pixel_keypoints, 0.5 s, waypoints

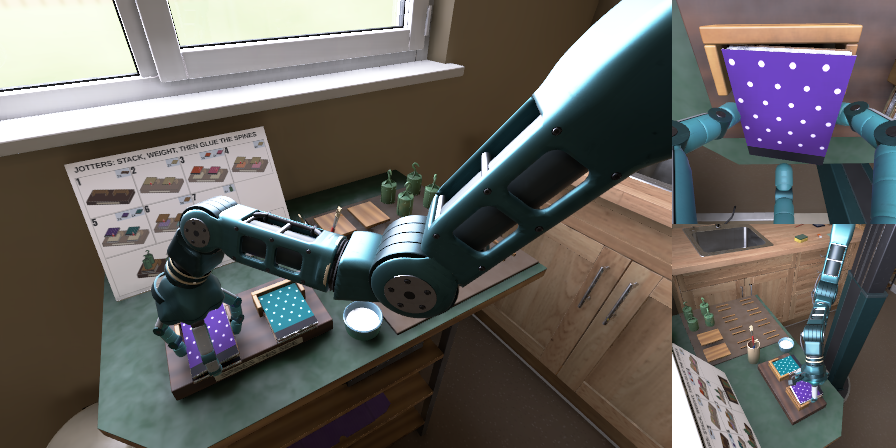R -209 207 557, 10 87 47, 99 -6 -9, 80, tips 0 -51 152, 44 26 152, -37 21 152. Base. Camera 551, -2 -81 -59

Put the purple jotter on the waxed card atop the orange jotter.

R354602504345687504406684503t500495500i504502500m499501500 B500500500
